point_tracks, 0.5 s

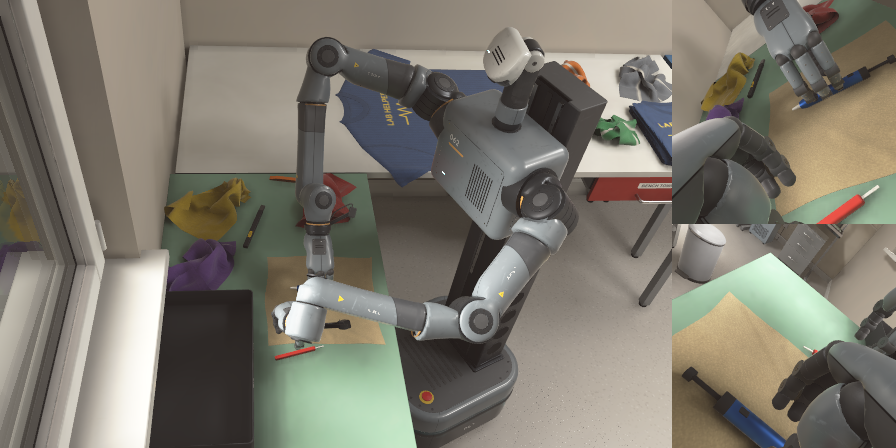R -34 148 1685, -7 70 71, 7 72 -69, 34, tips 17 21 124, 26 72 125, 6 72 125, -15 72 121. L -94 256 1525, -8 69 71, 32 70 -64, 32, tips 17 -22 124, 26 -71 124, 6 -71 124, -15 -71 121. Base. Camera 2133, 8 -69 -72
0: (324.7, 249.7, 1.599)
1: (321.2, 273.0, 1.704)
2: (322.4, 289.6, 1.666)
3: (0.017, 0.021, 0.124)
4: (0.026, 0.072, 0.125)
5: (0.006, 0.072, 0.125)
6: (-0.015, 0.072, 0.121)
10: (296.3, 302.6, 1.439)
11: (297.3, 343.6, 1.508)
12: (290.9, 325.3, 1.541)
13: (0.017, -0.022, 0.124)
14: (0.026, -0.071, 0.124)
15: (0.006, -0.071, 0.124)
16: (-0.015, -0.071, 0.121)
base: (0.000, 0.000, 0.000)

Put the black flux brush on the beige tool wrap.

0: (314.2, 228.4, 1.604)
1: (314.4, 253.1, 1.708)
2: (309.5, 268.8, 1.671)
10: (296.2, 302.5, 1.439)
11: (297.2, 343.4, 1.508)
12: (290.8, 325.2, 1.541)
15: (0.006, -0.072, 0.125)
16: (-0.015, -0.072, 0.121)
